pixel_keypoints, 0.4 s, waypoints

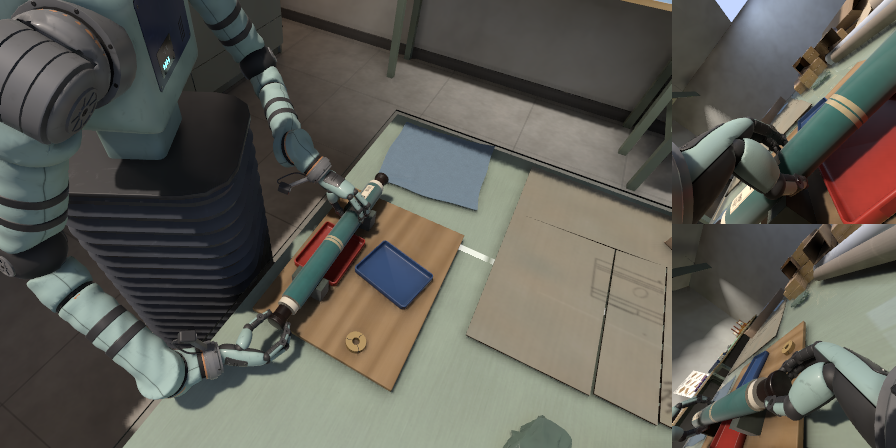R -113 184 732, 51 -66 55, 82 56 -8, 27, tips 12 20 104, 17 60 105, 4 59 104. L 38 -19 893, 34 73 59, -80 -11 59, 39, tips 14 -13 104, 20 -64 105, 4 -65 105. Base. Camera 753, 3 -63 -78

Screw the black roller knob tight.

R399730498435637484444653511t502512498i501490498m500496499 L498423501508485496523487506t504461485i498525493m499514496 B500500500
